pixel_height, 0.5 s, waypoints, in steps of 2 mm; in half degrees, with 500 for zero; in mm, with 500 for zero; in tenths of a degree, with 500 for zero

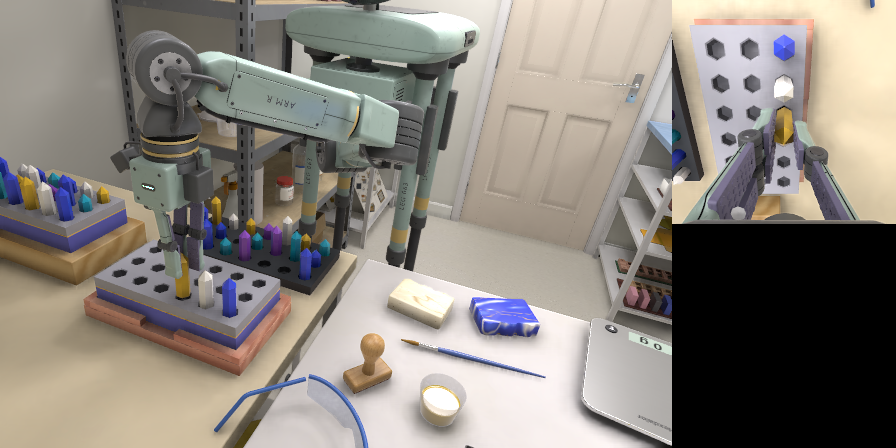R -176 344 512, 0 100 0, -37 0 -93, 16. Base. Camera 1370, 4 47 88, 100 -9 0

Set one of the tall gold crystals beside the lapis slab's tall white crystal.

R181269504500499500515 B500500500
